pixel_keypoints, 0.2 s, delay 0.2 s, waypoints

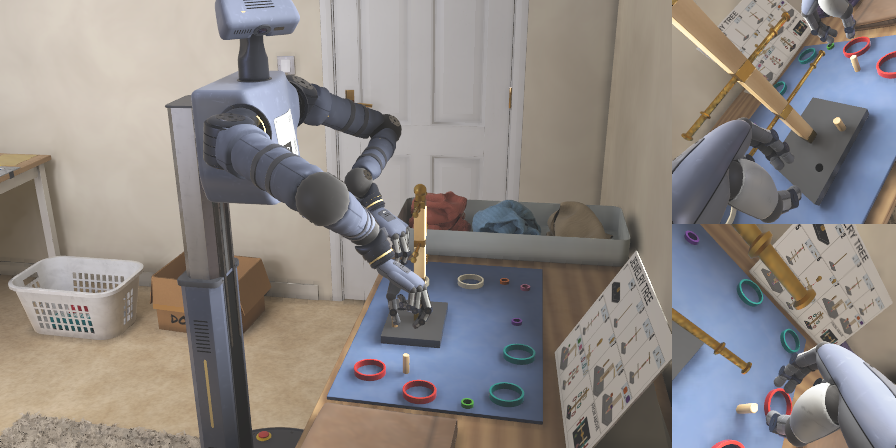R 154 208 1601, -3 99 15, 95 8 -30, 28, tips 15 25 124, 23 68 126, 6 68 125, -10 40 67, -21 39 60. L 138 98 1867, 8 95 29, -73 -15 67, 26, tips 15 -26 124, 24 -67 126, 6 -68 125, -10 -40 66, -22 -40 59. Base. Camera 892, -4 -94 -35

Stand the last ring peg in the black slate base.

R572585505557663504581667504t500500499i500500500m500500500r500500500l501500499 L584460563572525551591528556t500501500i500499500m500500500r500499500l500501501 B500500500
